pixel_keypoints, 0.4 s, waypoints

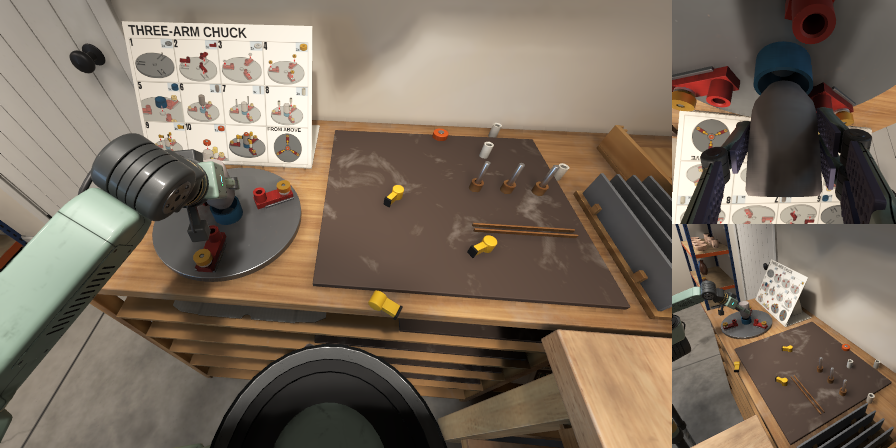R -227 -71 545, -12 -9 99, -98 13 -11, 56. Camera 1337, 0 -63 -78

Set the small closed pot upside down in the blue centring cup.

R361452531401450524365456526
